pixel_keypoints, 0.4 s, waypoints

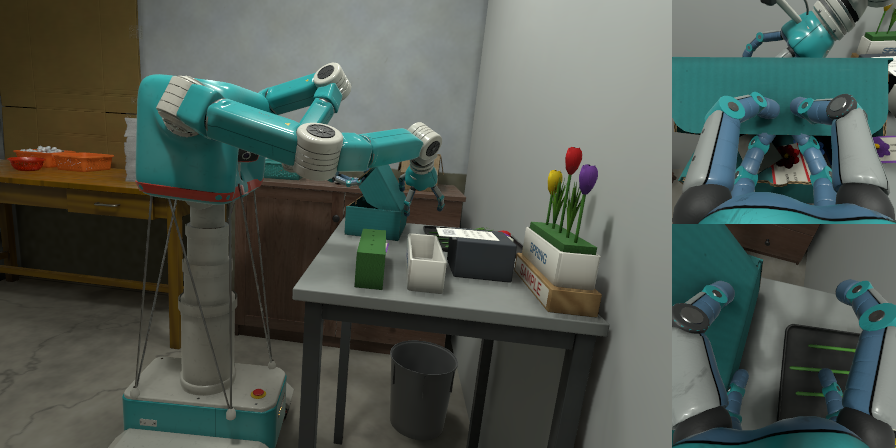R 233 -73 1192, 13 58 81, 76 47 -46, 107, tips 0 -60 124, 61 0 123, 0 61 123, -63 0 123. L 79 -136 1184, 95 25 -16, -1 -53 -85, 21, tips 0 17 121, 14 0 119, 0 -17 123, -17 0 122. Base. Camera 1043, 6 -98 -21

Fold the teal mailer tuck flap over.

R581415503560445503603474500t500495499i501500500m500501500r497500499 L489409507529424497525446522t500519502i522500504m500483500r482500501 B500500500
